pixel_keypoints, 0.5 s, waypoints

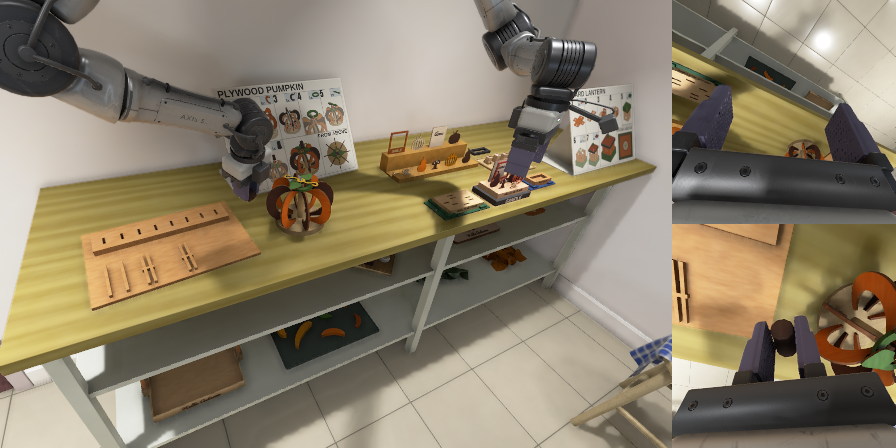R -202 -79 795, -22 63 74, 54 -55 63, 23. L 365 -121 681, -7 84 54, -65 37 -66, 94. Base. Camera 555, 7 -81 -59

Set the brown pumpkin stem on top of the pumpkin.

R440392483433417535449414508 L711309500 B500500500
